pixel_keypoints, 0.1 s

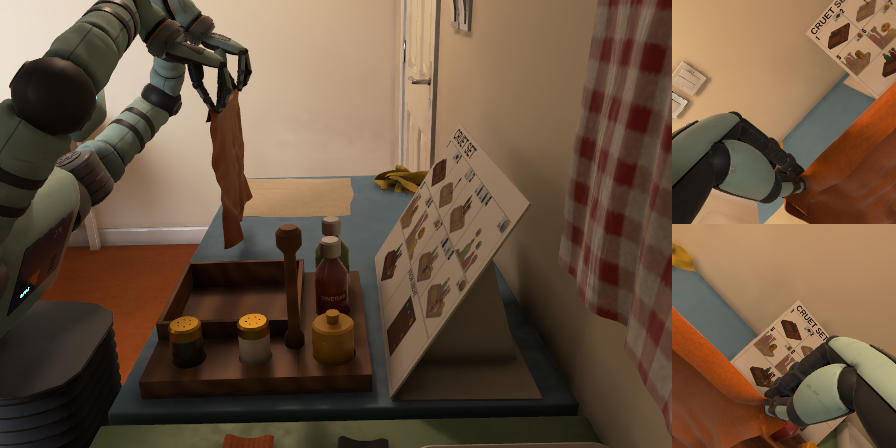R -202 -199 972, 16 92 37, 99 -15 -5, 0, tips 12 33 105, 18 42 105, 4 41 105. L -203 -287 1196, 16 92 37, -99 15 6, 0, tips 13 -32 105, 18 -41 105, 4 -40 105. Base. Camera 482, -2 -93 -37

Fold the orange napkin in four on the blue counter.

R363213500375324500386321500t503523490i498486493m500494497 L389203500t503475489i498516492m500507496 B500500500
